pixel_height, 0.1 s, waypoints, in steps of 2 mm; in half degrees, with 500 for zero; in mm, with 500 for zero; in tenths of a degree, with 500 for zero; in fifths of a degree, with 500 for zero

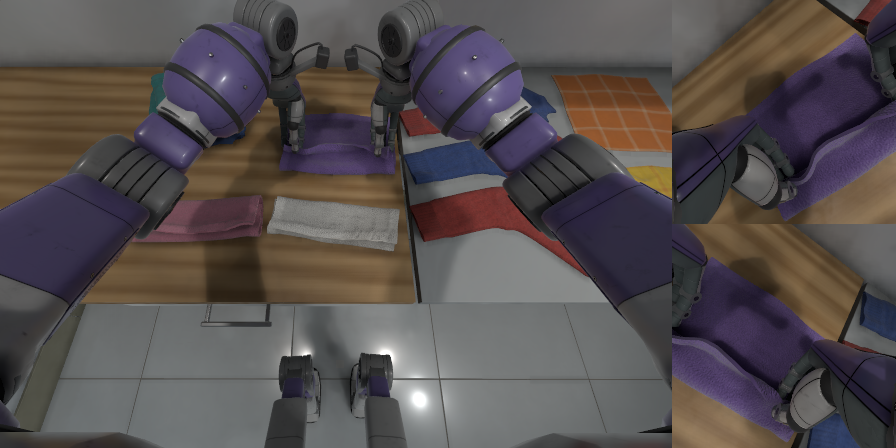R 88 461 379, -3 81 -58, 4 58 81, 4, tips 16 38 124, 21 58 125, 4 57 125, -13 56 121. L -85 462 390, -3 81 -58, -4 -59 -81, 8, tips 16 -36 124, 21 -59 126, 4 -59 126, -12 -58 122. Base. Head 0 66. Camera 1262, 0 91 41, 100 0 0

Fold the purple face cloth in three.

R377146401500500500517t499491500i500505500m500507500r500508500 L295141401500500500512t499506501i500495500m500495500r500494500 B499500500 E500497
